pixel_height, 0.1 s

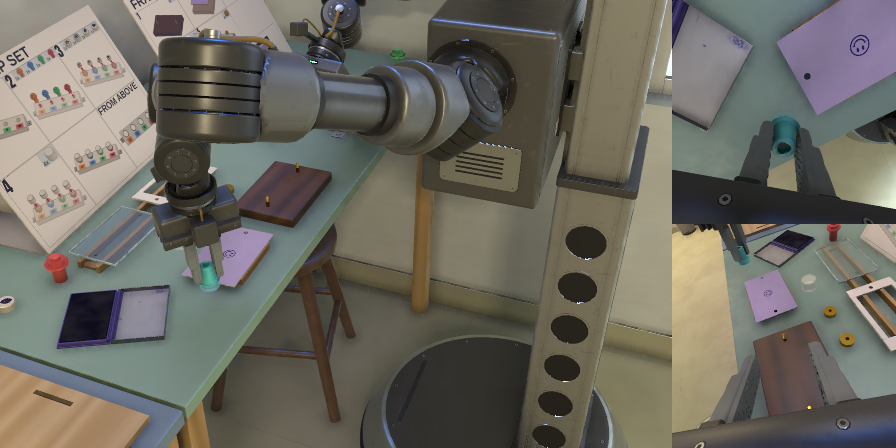R -92 644 1241, -43 58 -70, -85 0 52, 47. L -206 713 912, 3 100 4, 90 -4 43, 21. Base. Camera 781, -1 57 82, 100 3 0

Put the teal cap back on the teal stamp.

R292120136500500500500 L204291038495500503479 B500500500
